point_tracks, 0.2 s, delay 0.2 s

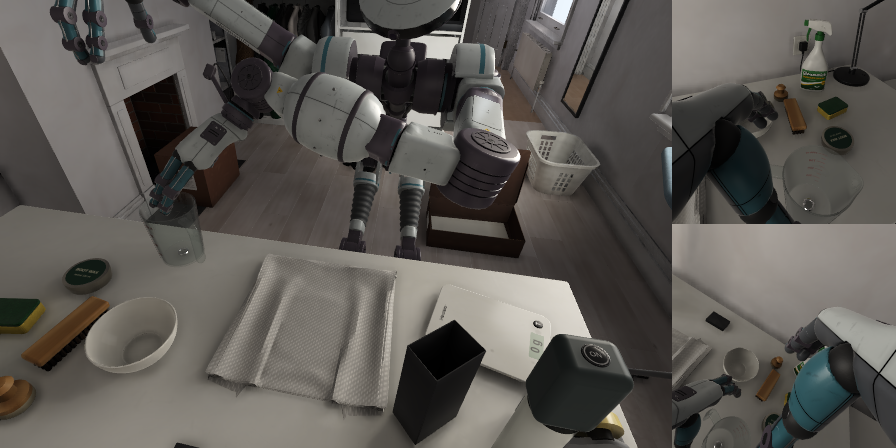R -348 -298 588, -1 79 61, -19 60 -78, 119, tips 21 -14 152, 30 130 154, 6 130 155. L -316 -86 759, -51 58 64, 29 -59 76, 119, tips 22 28 144, 30 -144 145, 6 -144 146. Camera 613, 1 -79 -61
0: (91.6, -52.9, 0.514)
1: (146.7, 32.0, 0.642)
2: (90.3, 49.5, 0.533)
3: (0.021, -0.014, 0.152)
4: (0.030, 0.130, 0.154)
5: (0.006, 0.130, 0.155)
10: (199.9, 140.9, 0.682)
11: (203.5, 166.6, 0.812)
12: (163.1, 199.8, 0.707)
13: (0.022, 0.028, 0.144)
14: (0.030, -0.144, 0.145)
15: (0.006, -0.144, 0.146)

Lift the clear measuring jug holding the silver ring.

0: (91.8, -53.2, 0.514)
1: (146.9, 31.7, 0.642)
2: (90.5, 49.1, 0.533)
10: (199.5, 152.1, 0.700)
11: (201.1, 174.2, 0.829)
12: (161.3, 207.6, 0.724)
